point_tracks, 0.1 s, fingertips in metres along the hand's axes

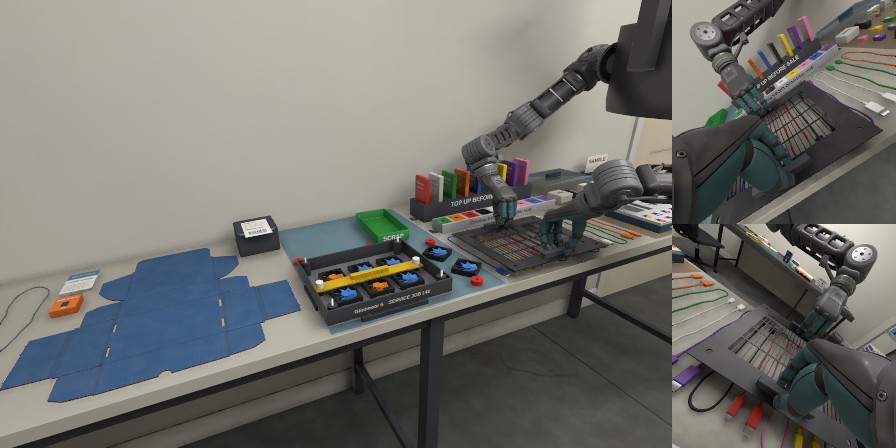R 488 -8 1098, 7 92 39, 35 34 -87, 7, tips 16 36 124, 22 58 125, 4 58 125, -12 58 121. L 559 59 921, 7 92 38, 34 34 -88, 6, tips 15 -34 124, 22 -56 126, 4 -56 125, -13 -56 122. Base. Camera 1292, -6 -92 -38
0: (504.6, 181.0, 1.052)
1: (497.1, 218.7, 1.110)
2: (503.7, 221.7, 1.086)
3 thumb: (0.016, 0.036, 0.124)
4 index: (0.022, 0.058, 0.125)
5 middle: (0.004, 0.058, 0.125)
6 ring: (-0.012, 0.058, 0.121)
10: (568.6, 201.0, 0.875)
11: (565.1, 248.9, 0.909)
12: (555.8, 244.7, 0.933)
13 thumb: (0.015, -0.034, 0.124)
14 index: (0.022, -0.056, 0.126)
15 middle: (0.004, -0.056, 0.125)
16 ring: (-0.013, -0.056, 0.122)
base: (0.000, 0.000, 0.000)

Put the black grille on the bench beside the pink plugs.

0: (503.9, 186.0, 1.057)
1: (497.2, 223.6, 1.112)
2: (502.1, 225.9, 1.094)
3 thumb: (0.018, 0.061, 0.113)
4 index: (0.020, 0.042, 0.119)
5 middle: (0.005, 0.051, 0.121)
6 ring: (-0.012, 0.053, 0.120)
10: (567.5, 206.8, 0.881)
11: (562.9, 253.6, 0.918)
12: (555.8, 250.3, 0.935)
13 thumb: (0.018, -0.060, 0.114)
14 index: (0.020, -0.042, 0.120)
15 middle: (0.004, -0.049, 0.122)
16 ring: (-0.012, -0.049, 0.119)
